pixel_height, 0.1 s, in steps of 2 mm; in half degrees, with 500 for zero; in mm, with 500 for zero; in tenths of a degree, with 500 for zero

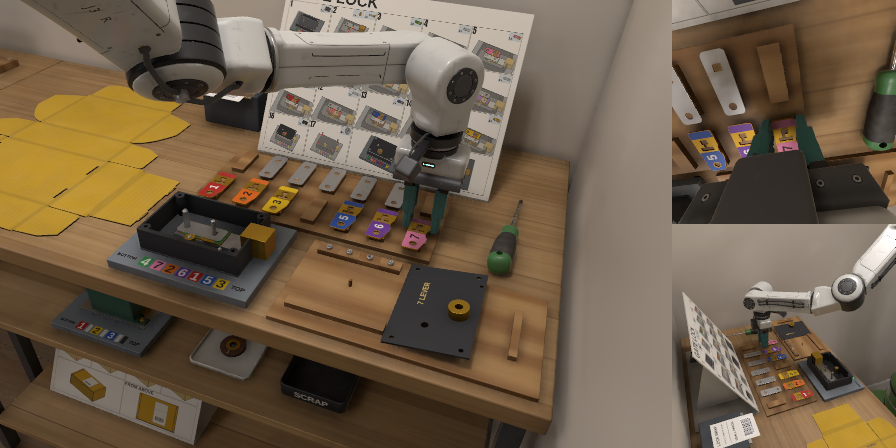R 147 491 676, 0 100 0, 94 0 -35, 31. Base. Camera 1368, 2 60 80, 100 -4 0

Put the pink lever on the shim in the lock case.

R422217440500500500469
